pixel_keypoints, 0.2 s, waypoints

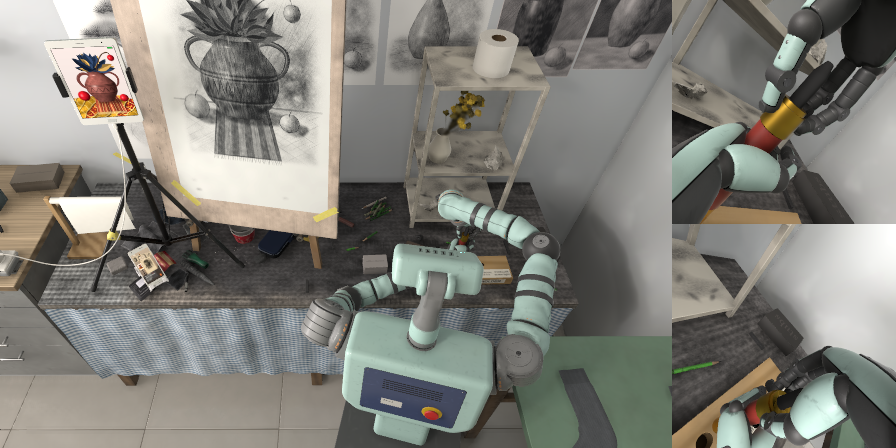R 430 38 1549, -5 66 75, 98 -10 15, 19, tips 13 23 104, 20 54 105, 6 55 105. L 479 79 1589, 100 6 7, 0 72 -69, 0, tips 29 -55 86, 17 -33 54, 4 -33 54. Base. Camera 1382, 0 -66 -75

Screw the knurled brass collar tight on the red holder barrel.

R637479499624516500631516499t503524491i498488496m499488495 L604529500639536500638530500t500499499i502492493m500492494 B500500500
